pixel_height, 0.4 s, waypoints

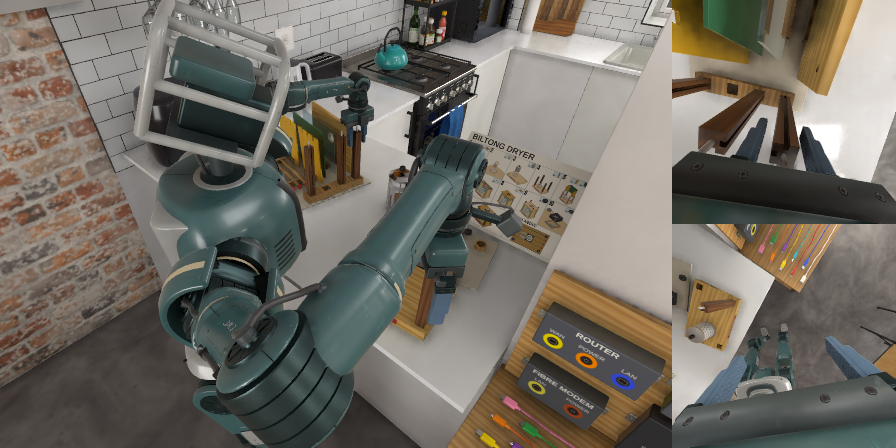R 135 461 402, 0 100 0, 4 0 -100, 110. L 71 709 1293, 0 100 0, 84 1 55, 46. Base. Camera 899, 0 65 76, 100 0 0

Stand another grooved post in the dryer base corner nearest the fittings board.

R426283439 L355140191500500500460 B500500500
